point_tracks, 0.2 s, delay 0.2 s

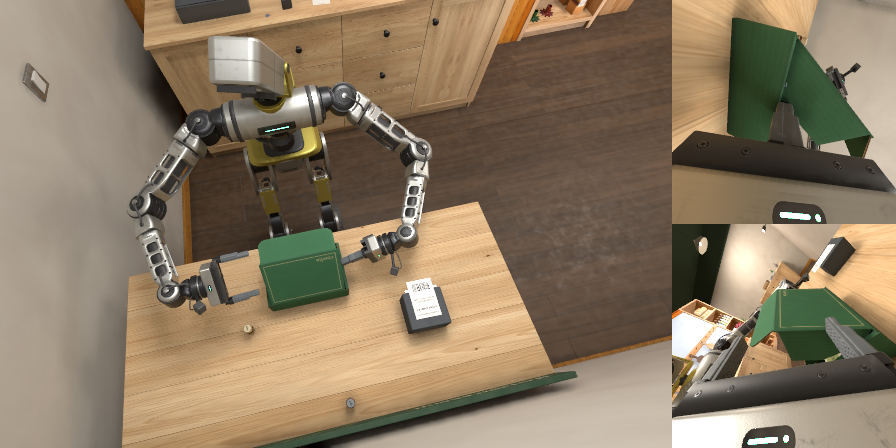R -240 139 979, 96 -24 18, 17 93 33, 110. L 28 116 1101, -91 38 16, -30 -34 -89, 0. Base. Camera 1132, -4 -43 -90
0: (204.8, 284.7, 0.958)
1: (242.7, 252.0, 0.958)
2: (254.5, 293.2, 1.001)
10: (379.6, 245.8, 1.082)
11: (343.1, 259.4, 1.092)
12: (344.8, 260.9, 1.110)
base: (0.000, 0.000, 0.000)

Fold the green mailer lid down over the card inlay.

0: (212.4, 282.2, 0.963)
1: (250.5, 249.5, 0.967)
2: (261.6, 291.6, 1.004)
10: (379.2, 246.5, 1.087)
11: (343.0, 260.2, 1.099)
12: (344.9, 261.7, 1.117)
